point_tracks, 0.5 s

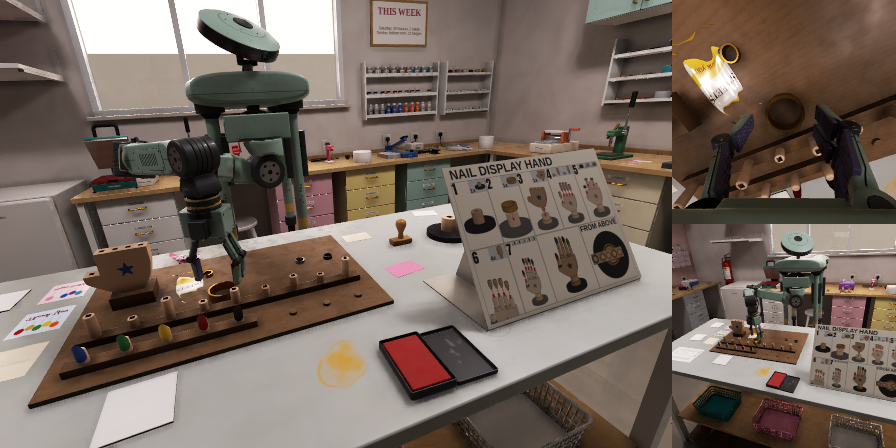R -247 104 663, 4 93 38, 100 -1 -7, 76. Base. Camera 378, -6 -94 -34
0: (206.7, 219.6, 0.618)
1: (195.9, 272.5, 0.667)
2: (240.0, 272.3, 0.660)
base: (0.000, 0.000, 0.000)

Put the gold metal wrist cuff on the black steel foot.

0: (210.0, 235.1, 0.629)
1: (199.1, 286.0, 0.678)
2: (242.5, 286.0, 0.671)
